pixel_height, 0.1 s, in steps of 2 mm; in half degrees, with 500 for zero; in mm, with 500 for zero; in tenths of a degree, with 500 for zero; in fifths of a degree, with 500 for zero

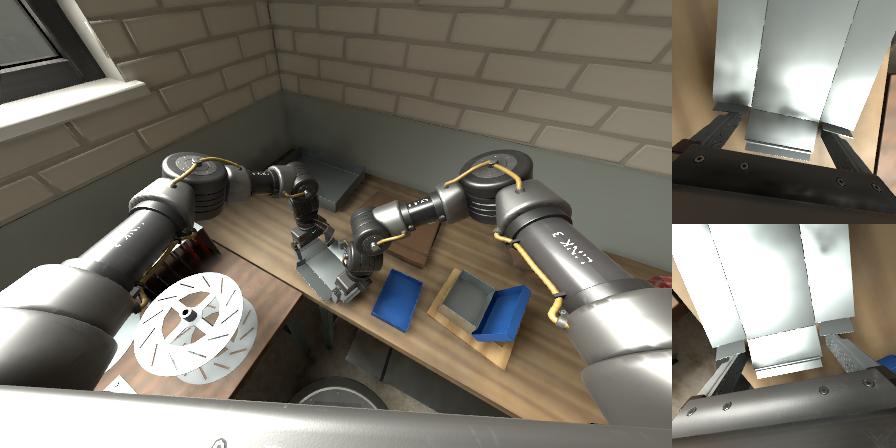R 45 645 311, -10 99 11, 76 0 65, 110. L -74 646 447, 10 99 -11, -75 0 -66, 110. Base. Head 3 49. Camera 1422, 0 75 66, 100 0 0

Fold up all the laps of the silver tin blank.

R347284386501500501501 L316252385498501498500 B500500500
